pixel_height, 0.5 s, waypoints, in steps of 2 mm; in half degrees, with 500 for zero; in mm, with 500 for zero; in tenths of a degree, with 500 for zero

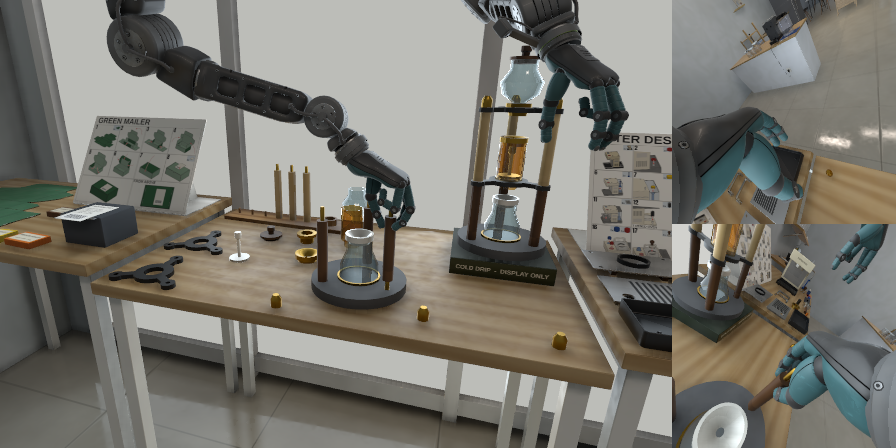R 102 241 740, 7 100 -1, 95 -7 -31, 13, tips 15 33 124, 24 62 125, 6 60 125, -10 43 56. L 361 72 646, -1 100 0, -45 0 89, 69, tips 15 -5 125, 24 -89 126, 6 -89 125, -10 -40 66. Base. Camera 1146, 0 32 95, 100 -1 0

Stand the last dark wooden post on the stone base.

R389224449500500500487t502519494i498490496m499492496r500500500 L571136537500500500499t500500500i500500500m500499500r500500500 B500500500
